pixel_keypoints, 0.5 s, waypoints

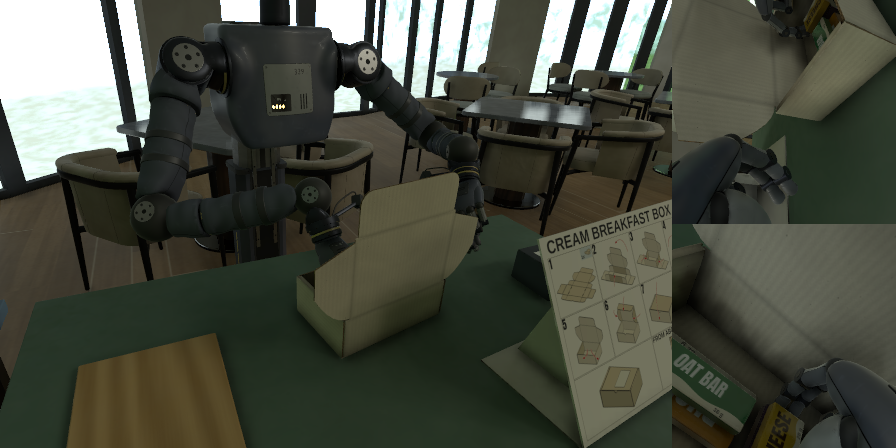R 25 158 803, -3 90 44, 61 36 -70, 55, tips 15 8 124, 23 78 125, 6 78 125, -10 43 56, -22 42 51. L 304 42 912, 39 92 7, 55 -29 79, 27, tips 15 -26 124, 24 -67 125, 7 -68 125, -10 -40 66, -22 -39 60. Base. Camera 1311, 3 -90 -44

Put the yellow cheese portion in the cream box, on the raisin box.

R515539500502608494521631507t501512500i500493500m500493499r500499500l501499501 L607434489609512505601517515t500500500i500500500m500500500r500500500l500500499
